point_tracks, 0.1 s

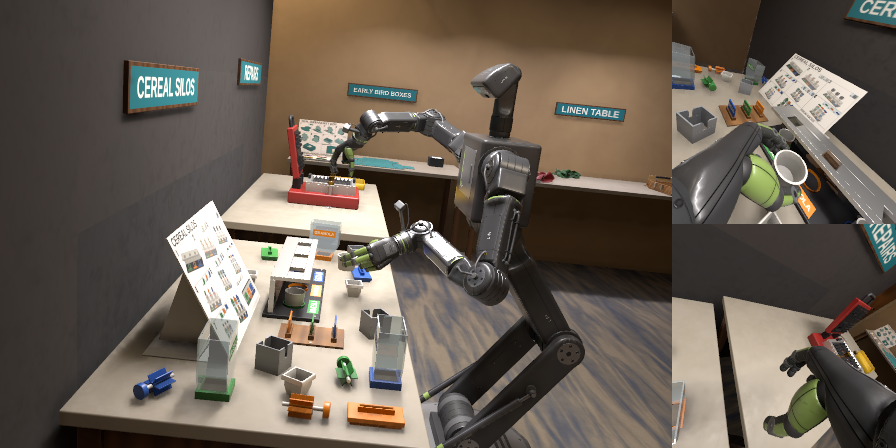R 24 -193 2253, -9 97 22, -69 -22 69, 68, tips 15 5 125, 24 88 126, 6 88 125, -10 40 66, -22 39 60. L 38 98 1733, -86 32 40, 36 -17 92, 47, tips 15 -15 125, 23 -78 125, 6 -76 125, -10 -42 56, -22 -41 51. Base. Camera 605, 10 -97 -22
0: (344.5, 138.3, 2.227)
1: (349.9, 172.8, 2.223)
2: (333.4, 169.0, 2.284)
3: (0.015, 0.005, 0.125)
4: (0.024, 0.088, 0.126)
5: (0.006, 0.088, 0.125)
6: (-0.010, 0.040, 0.066)
7: (-0.022, 0.039, 0.060)
10: (385.9, 244.3, 1.685)
11: (352.3, 254.7, 1.764)
12: (344.2, 260.0, 1.703)
13: (0.015, -0.015, 0.125)
14: (0.023, -0.078, 0.125)
15: (0.006, -0.076, 0.125)
16: (-0.010, -0.042, 0.056)
17: (-0.022, -0.041, 0.051)
base: (0.000, 0.000, 0.000)

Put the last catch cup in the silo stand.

0: (344.5, 138.4, 2.227)
1: (349.9, 172.8, 2.223)
2: (333.4, 169.0, 2.284)
3: (0.015, 0.005, 0.124)
4: (0.024, 0.089, 0.126)
7: (-0.021, 0.039, 0.060)
10: (377.7, 250.7, 1.717)
11: (342.5, 261.8, 1.781)
12: (337.5, 266.4, 1.732)
13: (0.016, -0.032, 0.122)
14: (0.023, -0.069, 0.124)
15: (0.006, -0.068, 0.124)
17: (-0.021, -0.041, 0.051)
